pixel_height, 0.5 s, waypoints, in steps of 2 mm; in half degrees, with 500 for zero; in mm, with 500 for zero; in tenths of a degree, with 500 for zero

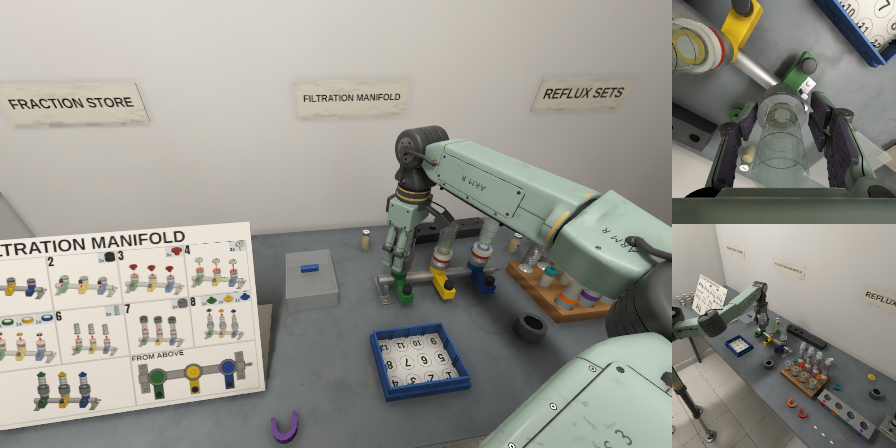R 150 385 454, 0 100 1, -69 0 -73, 61. Base. Camera 1354, 0 55 83, 100 0 0

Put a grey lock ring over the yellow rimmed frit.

R408218533499497500500 B500500500
